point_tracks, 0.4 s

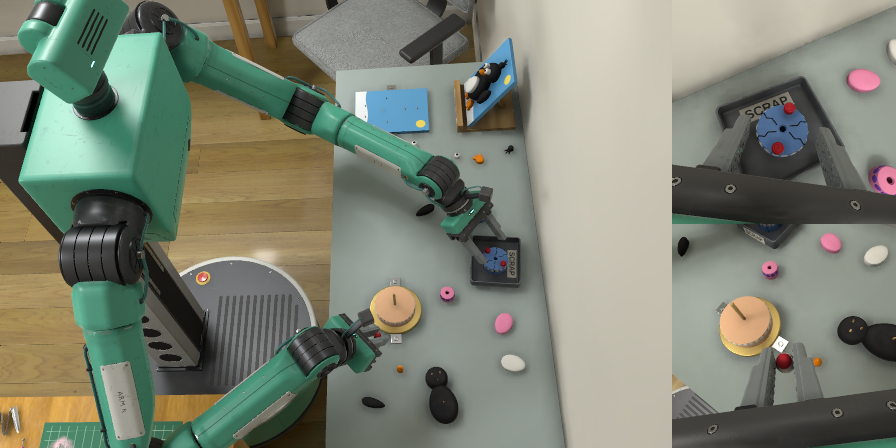R 84 224 1468, 59 -2 81, 64 63 -45, 17. L 342 50 1627, 61 72 34, -64 70 -32, 63. Base. Camera 1521, -11 -50 -86
0: (342.0, 344.1, 1.371)
1: (370.9, 328.6, 1.476)
2: (383.4, 341.6, 1.459)
10: (459.9, 206.4, 1.585)
11: (478.6, 259.1, 1.613)
12: (500.3, 232.5, 1.640)
base: (0.000, 0.000, 0.000)

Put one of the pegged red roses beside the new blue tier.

0: (341.9, 343.7, 1.371)
1: (373.7, 331.3, 1.472)
2: (380.3, 338.3, 1.463)
10: (445.9, 192.9, 1.590)
11: (469.8, 240.1, 1.623)
12: (482.2, 225.3, 1.638)
